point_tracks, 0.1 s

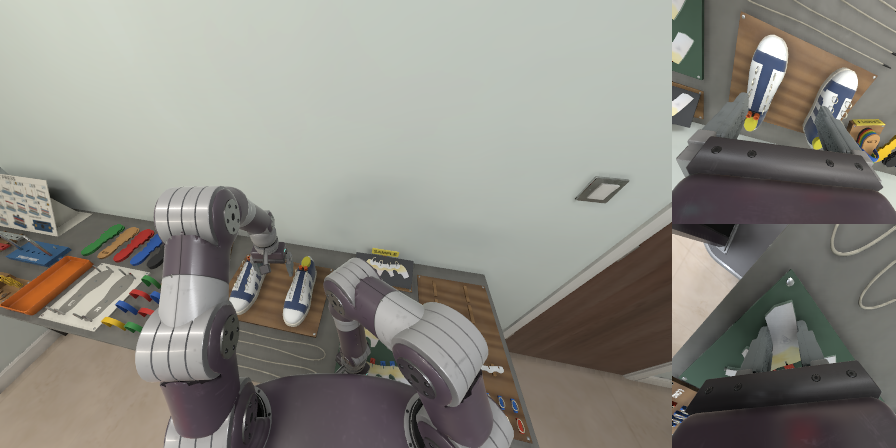R 49 490 741, 0 72 69, -75 -46 48, 37. L -203 157 752, 0 72 69, -100 -1 2, 94. Base. Camera 885, 0 -72 -69
0: (351.8, 360.3, 0.658)
1: (356.8, 378.0, 0.727)
2: (343.4, 364.8, 0.754)
10: (266.9, 246.6, 0.669)
11: (257.6, 269.5, 0.753)
12: (291.4, 270.2, 0.751)
base: (0.000, 0.000, 0.000)

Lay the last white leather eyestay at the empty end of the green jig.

0: (351.9, 360.6, 0.660)
1: (356.5, 377.8, 0.730)
2: (343.8, 365.3, 0.755)
10: (266.9, 246.7, 0.669)
11: (257.5, 269.6, 0.753)
12: (291.3, 270.2, 0.751)
